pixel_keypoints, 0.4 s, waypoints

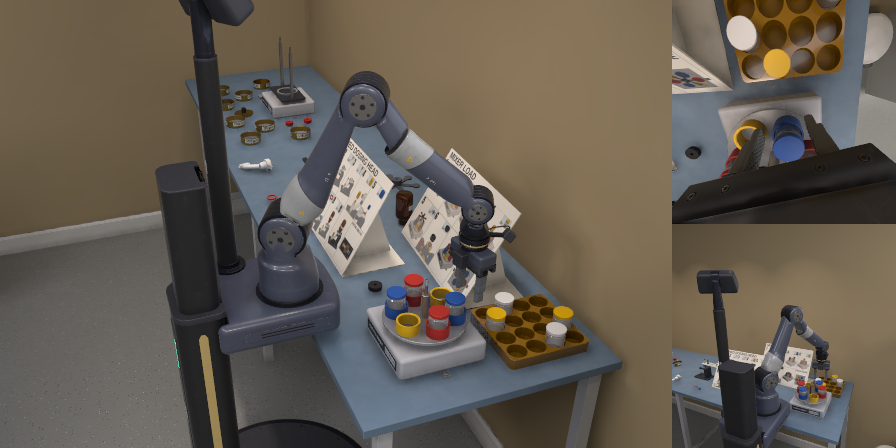R 310 152 1658, 1 87 50, 48 43 -77, 57. Base. Camera 1111, -2 -87 -49

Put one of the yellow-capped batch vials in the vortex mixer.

R664550533648600533671628531 B500500500
